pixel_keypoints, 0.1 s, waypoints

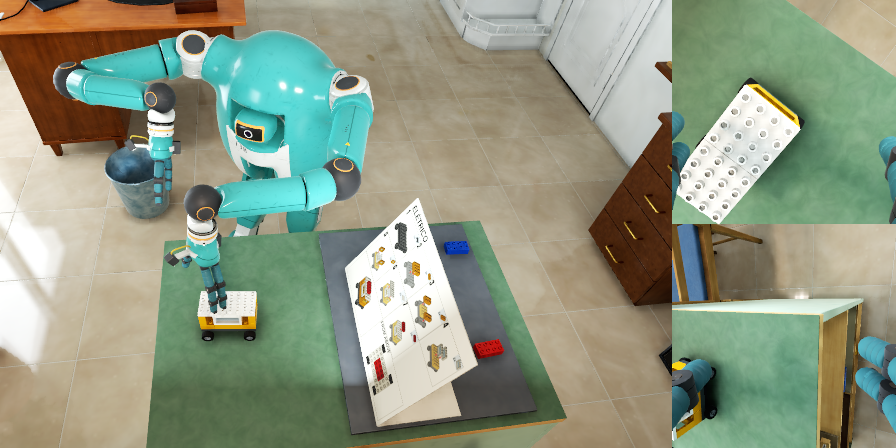R -444 -82 1284, -11 93 35, -20 -37 91, 99, tips 0 -59 146, 12 58 147, -12 58 147. L -302 133 1136, -18 74 64, -63 -59 50, 126, tips 0 75 146, 12 -74 146, -12 -74 147. Base. Camera 1964, 8 -66 -75

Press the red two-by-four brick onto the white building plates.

R326381500323463497329439503t500500500i500500500m500500500 L366530500350556500382620500t500500500i500500500m500501500 B488563391
